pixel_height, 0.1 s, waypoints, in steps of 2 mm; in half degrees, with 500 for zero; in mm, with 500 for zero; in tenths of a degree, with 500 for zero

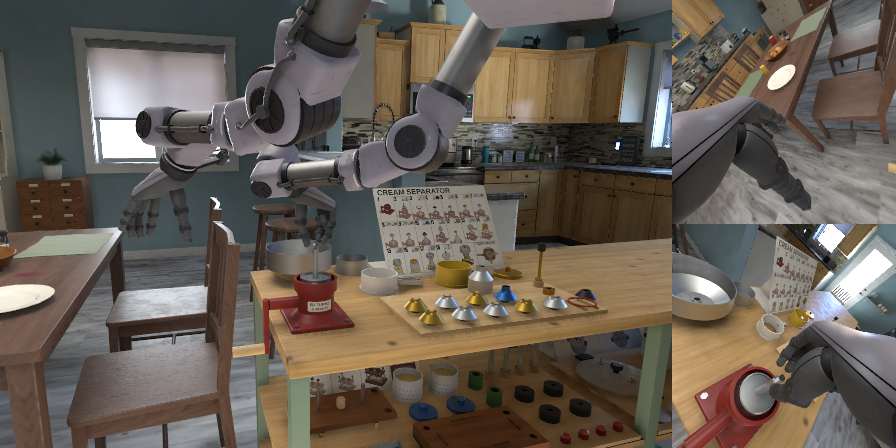R -50 242 1066, 3 100 3, 73 -4 68, 26, tips 15 26 125, 22 68 126, 5 67 125, -11 40 66, -27 38 59. L -334 195 895, 0 100 0, 88 0 -47, 96, tips 15 12 123, 26 -105 124, 5 -106 125, -16 -106 122, -40 -102 103. Base. Camera 1241, 0 19 98, 100 0 0

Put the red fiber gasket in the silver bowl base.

R326228511500500500509t500494500i501506500m500507500r500500500l500500500 L165233523 B500500500
